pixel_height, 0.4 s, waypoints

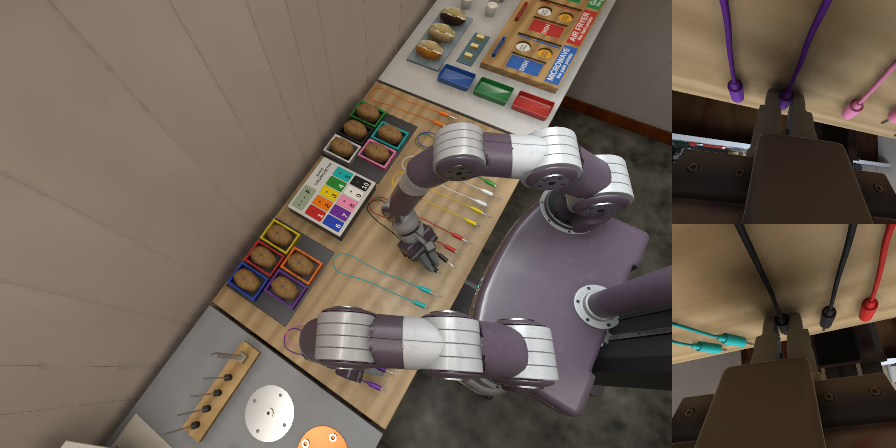R 155 999 278, 43 77 -46, 73 0 69, 12. L -9 999 5, 60 77 -21, 32 0 95, 12. Base. Camera 1017, -11 92 38, 99 12 0

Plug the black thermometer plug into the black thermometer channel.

R429260035505491509488 L378365047500492505489 B501500500
